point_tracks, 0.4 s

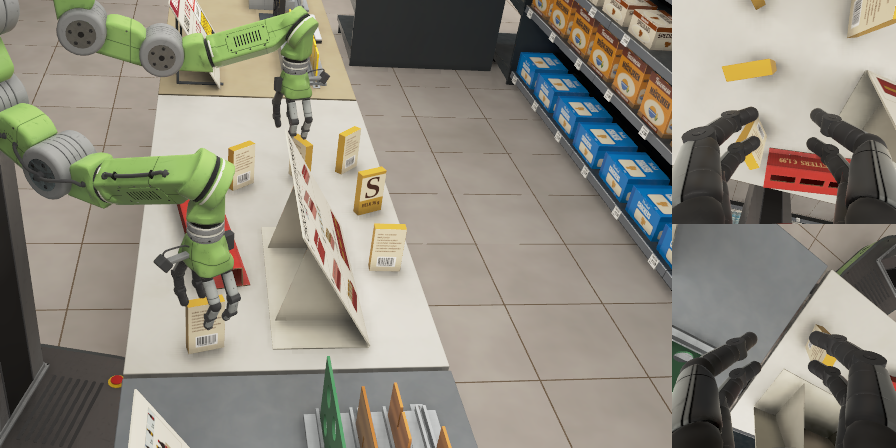R -223 140 1355, -10 83 55, -67 -46 58, 55, tips 19 -36 147, 18 35 146, -18 36 147, -18 -35 147. L -109 -233 1932, -9 83 55, 44 53 -73, 55, tips 19 35 147, 18 -35 147, -18 -35 147, -18 35 147. Base. Camera 1864, 9 -83 -55
0: (204.6, 247.7, 1.289)
1: (217.0, 316.8, 1.333)
2: (191.8, 293.8, 1.377)
3: (0.019, -0.036, 0.147)
4: (0.018, 0.035, 0.146)
5: (-0.018, 0.036, 0.147)
6: (-0.018, -0.035, 0.147)
10: (293.2, 80.8, 1.866)
11: (296.3, 133.7, 1.905)
12: (284.0, 120.1, 1.959)
13: (0.019, 0.035, 0.147)
14: (0.018, -0.035, 0.147)
15: (-0.018, -0.035, 0.147)
16: (-0.018, 0.035, 0.147)
base: (0.000, 0.000, 0.000)

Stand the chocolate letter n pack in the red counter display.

0: (204.1, 247.8, 1.289)
1: (216.7, 316.9, 1.333)
2: (191.4, 293.8, 1.377)
4: (0.018, 0.036, 0.147)
10: (293.0, 80.7, 1.866)
11: (296.2, 133.6, 1.904)
12: (283.9, 120.0, 1.959)
13: (0.019, 0.036, 0.147)
base: (0.080, 0.052, -0.216)
